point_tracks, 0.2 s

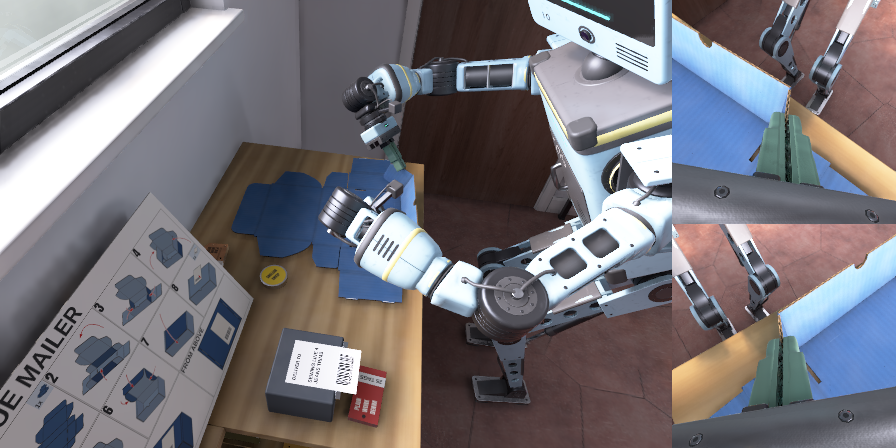R 167 -154 1090, 52 85 13, -54 43 -73, 2. L 142 28 902, 62 24 75, 35 77 -53, 2. Base. Camera 719, 4 -72 -70
0: (375.7, 124.2, 1.075)
1: (400.6, 163.0, 1.098)
2: (397.0, 165.8, 1.082)
10: (369.7, 222.6, 0.812)
11: (402.6, 239.7, 0.896)
12: (398.3, 231.7, 0.908)
base: (0.000, 0.000, 0.000)

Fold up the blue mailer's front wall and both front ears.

0: (378.4, 128.1, 1.040)
1: (401.6, 165.5, 1.092)
2: (400.1, 169.2, 1.076)
10: (374.7, 205.6, 0.829)
11: (402.9, 236.7, 0.904)
12: (401.0, 229.5, 0.916)
